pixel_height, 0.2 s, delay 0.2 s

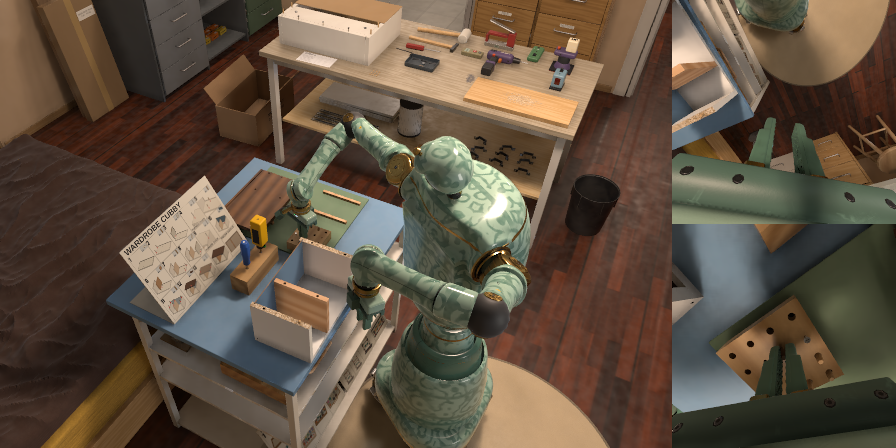R -119 1501 1523, 2 100 -1, -67 2 75, 6. L 69 1209 917, -2 100 -2, 42 -1 -91, 22. Base. Camera 1562, 0 69 72, 100 0 0

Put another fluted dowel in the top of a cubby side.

R301222118500500500494 L363320354500500500500 B500500500
